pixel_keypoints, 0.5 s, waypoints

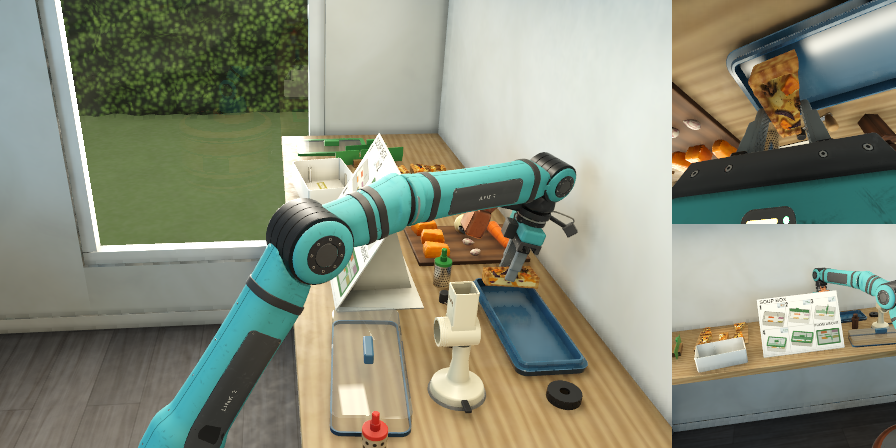R 377 100 1400, -26 87 42, -1 43 -90, 43. Base. Camera 761, 1 -90 -43

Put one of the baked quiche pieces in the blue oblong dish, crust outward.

R687499517664560515669578520 B500500500
